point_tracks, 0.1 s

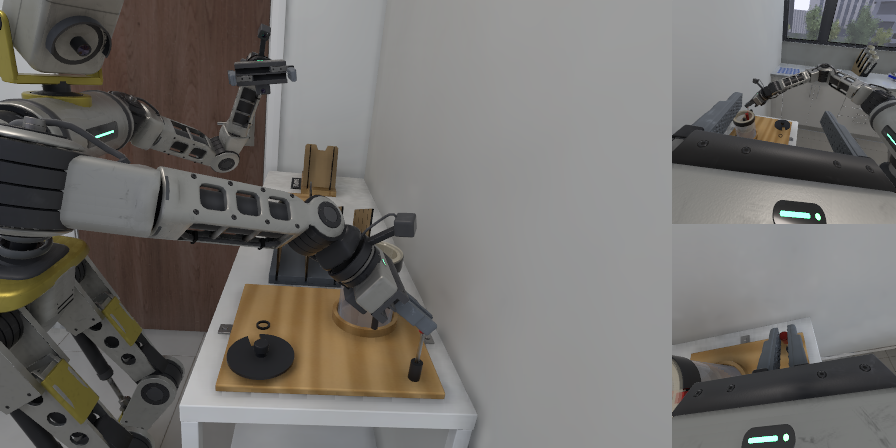R 122 134 576, 72 63 29, 7 35 -93, 11. L -147 -297 845, 22 43 -88, -98 13 -18, 110. Base. Camera 411, 10 -93 -35
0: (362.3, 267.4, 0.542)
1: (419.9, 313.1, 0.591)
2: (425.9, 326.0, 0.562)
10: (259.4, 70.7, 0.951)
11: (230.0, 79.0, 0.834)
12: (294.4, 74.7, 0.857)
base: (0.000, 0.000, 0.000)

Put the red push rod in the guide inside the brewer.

0: (364.3, 246.5, 0.533)
1: (423.4, 295.9, 0.579)
2: (428.5, 306.1, 0.555)
10: (259.3, 70.6, 0.951)
11: (230.0, 79.0, 0.834)
12: (294.3, 74.7, 0.857)
